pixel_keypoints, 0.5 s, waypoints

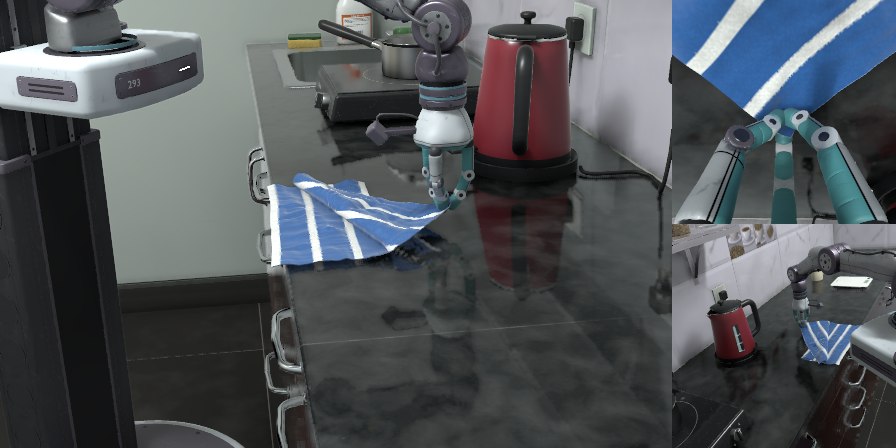R 143 -33 1141, 6 93 35, 42 -34 84, 0, tips 0 -4 125, 4 2 125, -7 4 126. Camera 429, -2 -93 -36

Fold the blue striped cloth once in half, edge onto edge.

R616342486620488468646464490t500526481i470483471m533480469
